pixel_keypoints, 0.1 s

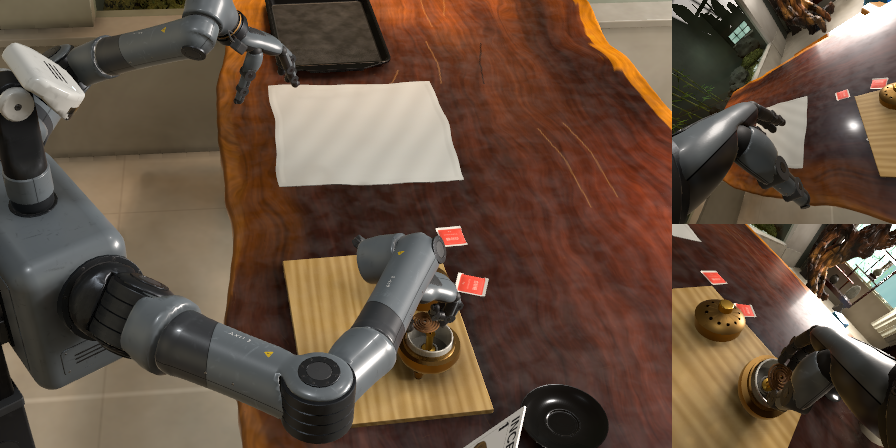R 157 165 1677, -3 76 65, 91 -25 33, 43, tips 17 14 124, 26 74 124, 6 73 125, -13 42 58. L -132 -256 1818, -3 77 64, -79 37 -48, 96, tips 17 13 122, 29 -106 123, 6 -107 125, -18 -107 121. Base. Camera 2100, 3 -77 -64

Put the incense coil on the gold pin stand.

R597567501578648502603636499t501508499i500496500m500496498r500499501 L428210500 B500500500
